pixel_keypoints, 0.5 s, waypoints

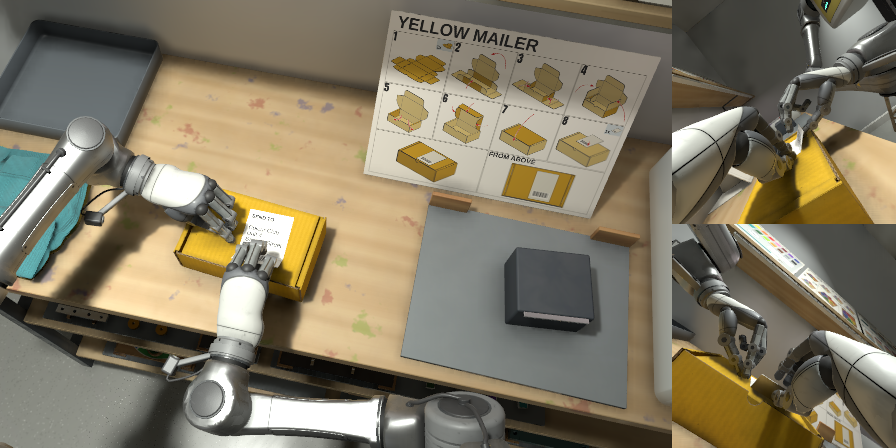R -128 55 945, 17 -47 87, 15 -86 -49, 14, tips 16 35 134, 25 65 135, 7 65 135, -11 44 71. L -180 11 984, 54 51 68, -79 3 61, 0, tips 19 -50 132, 27 -57 137, 6 -48 131, -11 -44 67. Base. Camera 969, 2 -44 -90

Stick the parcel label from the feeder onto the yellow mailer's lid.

R394617501418559498418543505t500506500i500492500m500492500r500500500 L339451504386511504394510504t499500500i498508498m500497502r500500500 B500499500
